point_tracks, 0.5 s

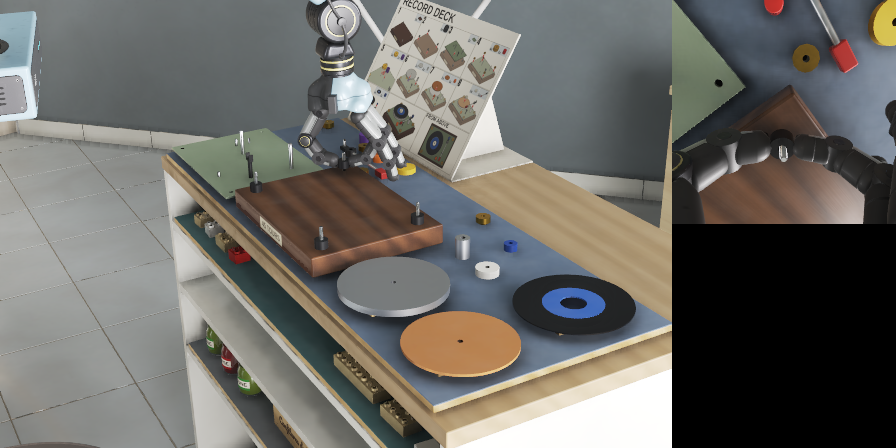R 16 -110 1956, 8 91 41, 98 2 -22, 17, tips 0 -23 157, 30 98 175, 0 17 159, -30 94 176. Base. Camera 795, -4 -90 -42
0: (339.0, 101.4, 1.906)
1: (334.1, 163.5, 1.960)
2: (353.5, 163.6, 1.952)
3: (0.000, -0.023, 0.157)
4: (0.030, 0.098, 0.175)
5: (0.000, 0.017, 0.159)
6: (-0.030, 0.094, 0.176)
base: (0.000, 0.000, 0.000)

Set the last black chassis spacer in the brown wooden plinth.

0: (339.1, 106.9, 1.911)
1: (338.2, 168.6, 1.963)
2: (349.6, 168.7, 1.958)
3: (0.000, -0.018, 0.155)
4: (0.030, 0.098, 0.176)
5: (0.000, 0.009, 0.156)
